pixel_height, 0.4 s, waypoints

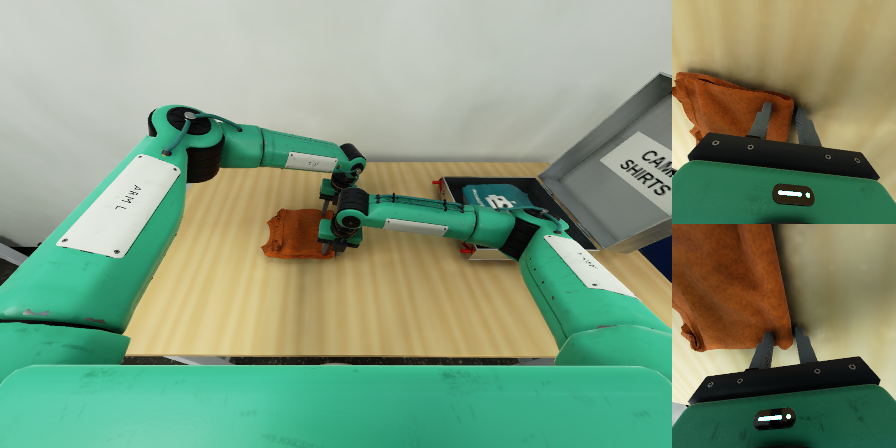R -14 562 365, -25 96 9, 97 25 -1, 32. L -18 560 512, -26 96 -5, 97 26 0, 37. Base. Head 0 50. Camera 581, 0 77 64, 100 0 0

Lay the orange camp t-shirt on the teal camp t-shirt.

R330250017500500500490 L329213019500500500486
